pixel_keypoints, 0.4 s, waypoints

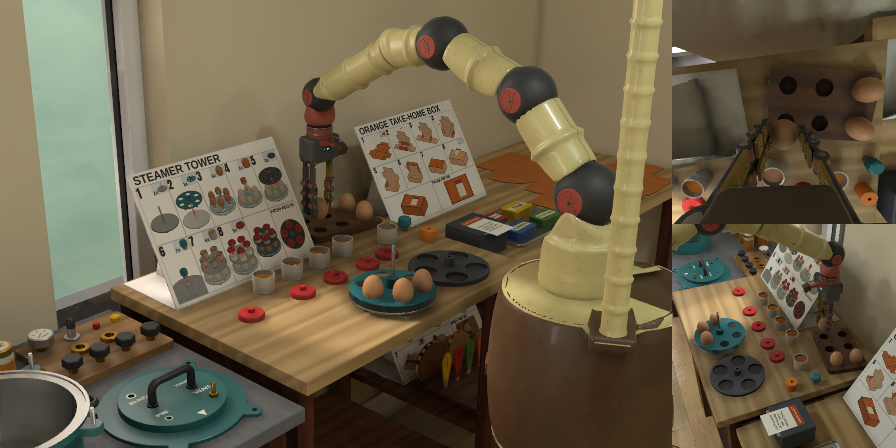R -41 -47 2458, -1 93 37, 73 -24 63, 42. Base. Camera 928, 0 -93 -36

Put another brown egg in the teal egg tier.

R504422446495498448513492444 B500500500
